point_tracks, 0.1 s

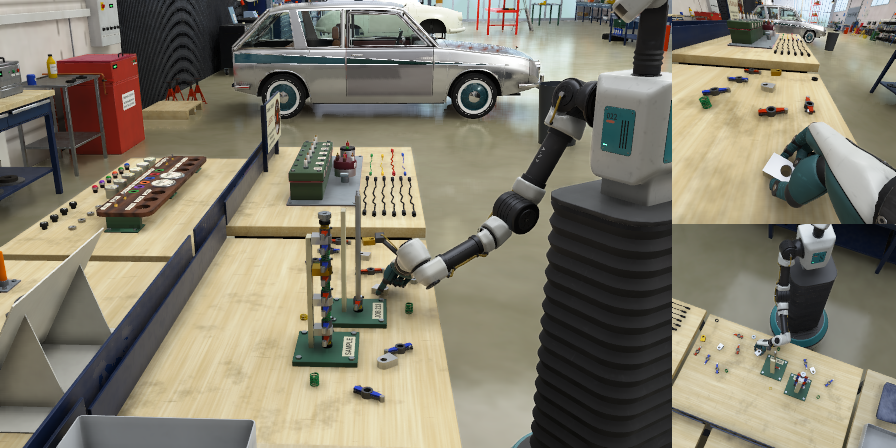R 133 187 2015, -49 75 44, 33 -31 89, 16, tips 15 23 124, 15 65 125, 6 44 71, -10 41 63, -21 39 57. Base. Camera 1587, -1 -95 -32
0: (402.3, 256.9, 1.962)
1: (378.7, 289.3, 1.999)
2: (382.1, 284.5, 2.031)
3: (0.015, 0.023, 0.124)
4: (0.015, 0.065, 0.125)
5: (0.006, 0.044, 0.071)
6: (-0.010, 0.041, 0.063)
7: (-0.021, 0.039, 0.057)
base: (0.000, 0.000, 0.000)

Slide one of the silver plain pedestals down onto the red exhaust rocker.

0: (402.3, 251.9, 1.957)
1: (379.4, 283.5, 2.001)
2: (381.4, 280.7, 2.020)
3: (0.016, 0.041, 0.119)
4: (0.017, 0.047, 0.120)
5: (0.006, 0.044, 0.068)
6: (-0.010, 0.041, 0.060)
7: (-0.021, 0.039, 0.055)
